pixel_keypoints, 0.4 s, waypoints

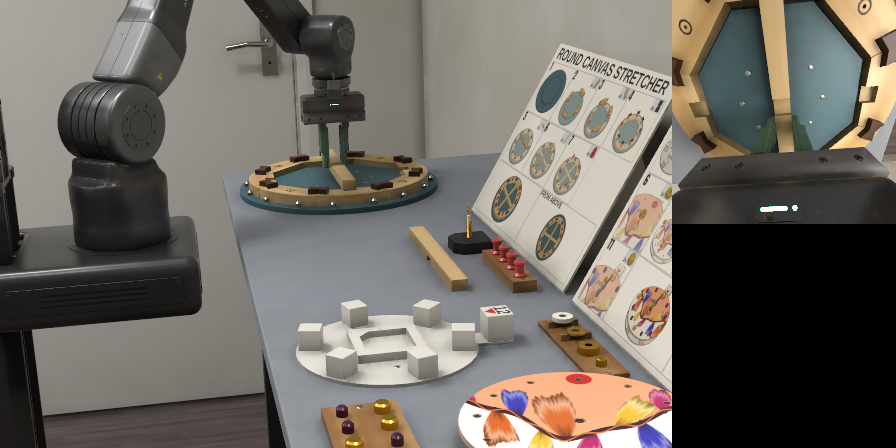R -2 -116 2035, 4 96 27, -99 8 -13, 21. Base. Camera 488, -5 -96 -27

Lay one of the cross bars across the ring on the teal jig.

R496309501504407500493407501 B500500500
